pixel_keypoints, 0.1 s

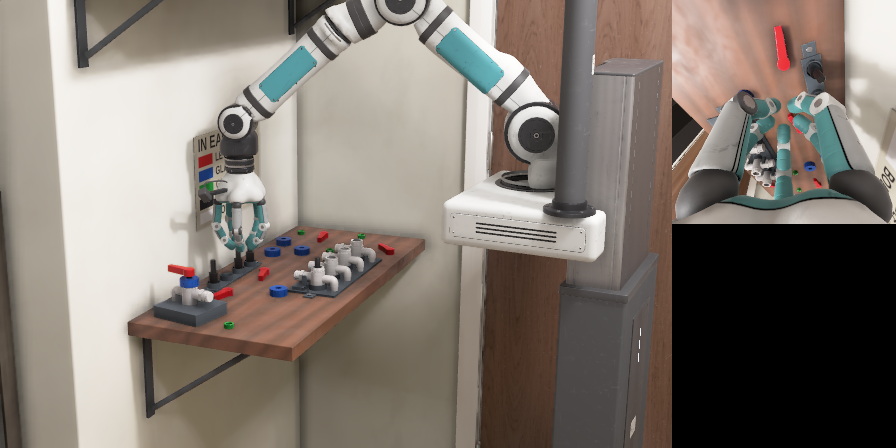R -193 37 2087, 1 97 26, 8 -26 96, 24, tips 0 -20 147, 19 -6 147, 12 16 146, -12 16 146, -19 -6 146. Base. Camera 666, 0 -97 -25

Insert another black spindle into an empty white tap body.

R386444502385533500389523503t500501499i500500500m500501500r500500500l500500500 B500500500
